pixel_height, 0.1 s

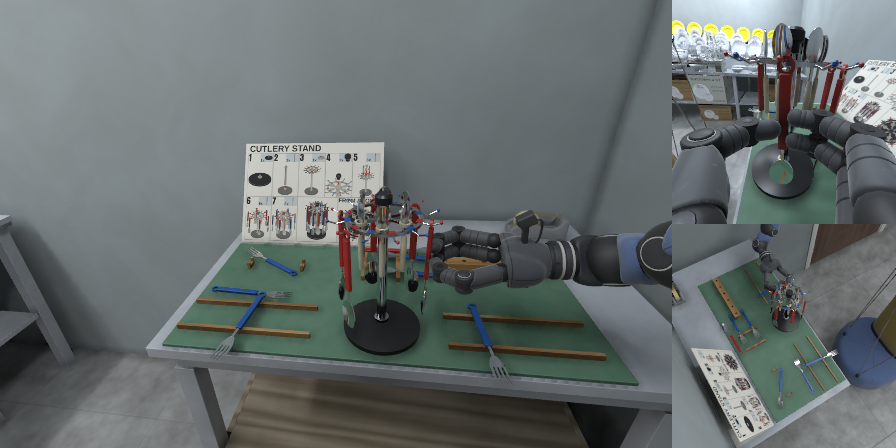R 145 322 498, -96 10 24, 24 -1 97, 6, tips 0 -15 159, 15 13 160, -15 13 161. Base. Camera 504, -2 44 90, 100 5 0

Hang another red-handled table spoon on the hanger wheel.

R428254183499481499494t500505497i500497499m500498499 B500500500
